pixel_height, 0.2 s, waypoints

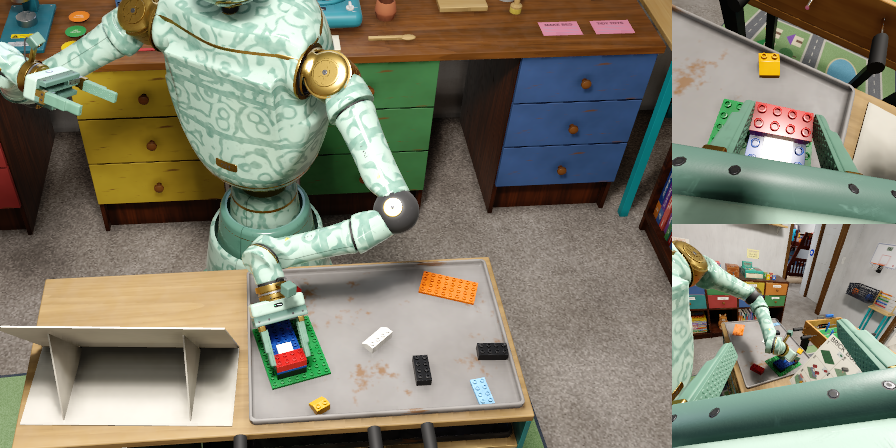R -450 1016 1326, 91 11 -40, -33 -39 -86, 110. L -65 1429 1029, 26 63 -73, -94 1 -33, 62. Base. Camera 1490, 2 71 70, 100 -2 0

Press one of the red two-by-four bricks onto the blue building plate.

R093101475 L288355060501500500490 B500500500
